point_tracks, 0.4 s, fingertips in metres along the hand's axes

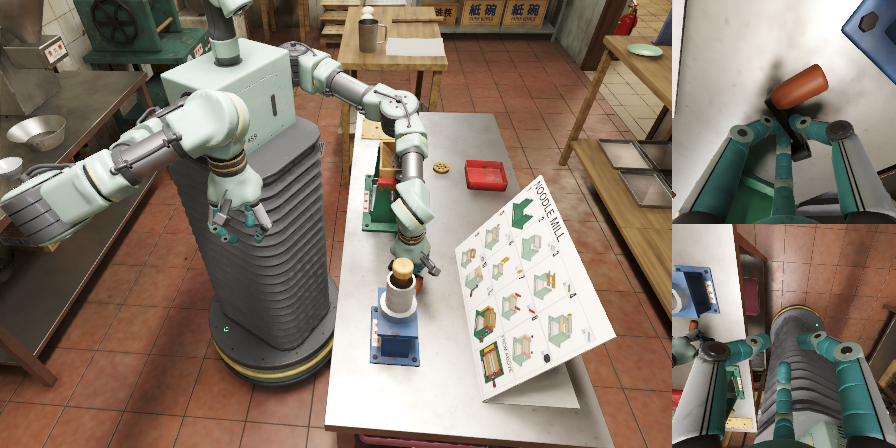R -167 14 779, 4 72 70, -85 -34 40, 36, tips 0 -26 146, 22 13 147, -22 13 146. L 187 122 1068, 10 63 77, -50 70 -51, 1, tips 0 14 145, 5 -3 145, -5 -3 146. Base. Camera 853, -3 -72 -69
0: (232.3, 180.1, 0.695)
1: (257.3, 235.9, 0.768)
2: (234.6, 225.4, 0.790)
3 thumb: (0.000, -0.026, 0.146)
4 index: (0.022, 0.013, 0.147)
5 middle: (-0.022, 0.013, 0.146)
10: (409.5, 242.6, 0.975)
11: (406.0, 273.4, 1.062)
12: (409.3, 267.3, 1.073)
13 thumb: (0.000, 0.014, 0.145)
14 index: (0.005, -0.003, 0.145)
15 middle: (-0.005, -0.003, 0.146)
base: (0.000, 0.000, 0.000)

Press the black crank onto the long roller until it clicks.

0: (274.3, 190.3, 0.735)
1: (298.4, 231.2, 0.825)
2: (282.9, 222.4, 0.843)
3 thumb: (0.000, -0.019, 0.147)
4 index: (0.014, 0.008, 0.147)
5 middle: (-0.017, 0.010, 0.147)
10: (411.9, 205.6, 0.964)
11: (405.2, 247.6, 1.037)
12: (412.3, 226.3, 1.077)
13 thumb: (0.000, -0.021, 0.118)
14 index: (-0.033, 0.019, 0.099)
15 middle: (0.035, 0.020, 0.098)
